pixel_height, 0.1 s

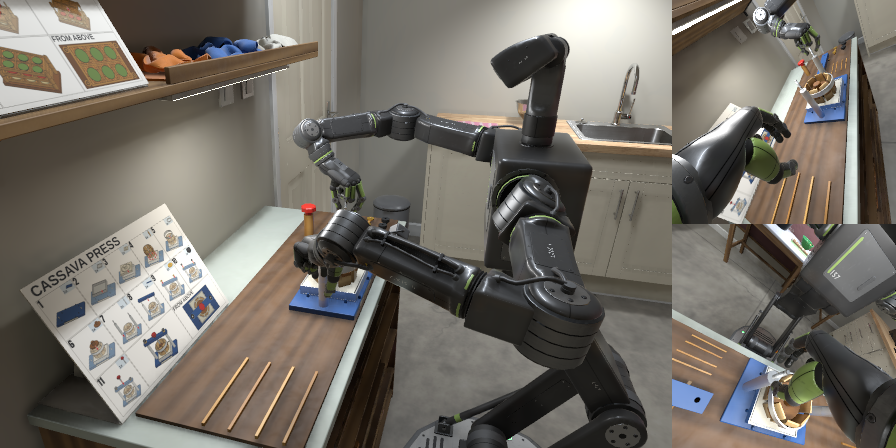R 31 487 1224, 1 100 -1, 94 -1 -35, 29, tips 15 26 124, 24 70 125, 6 70 125, -10 41 65, -22 39 59. L -21 462 780, -8 97 25, 32 26 -91, 35, tips 15 -22 124, 24 -72 125, 6 -72 125, -10 -40 66, -21 -39 60. Base. Camera 699, 0 40 91, 100 0 0

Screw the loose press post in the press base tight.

R345213189500500500501t500498500i500500501m500499500r500500501l500500501 L323280238500500500501t500500500i500499500r500500500l501500499 B500500500
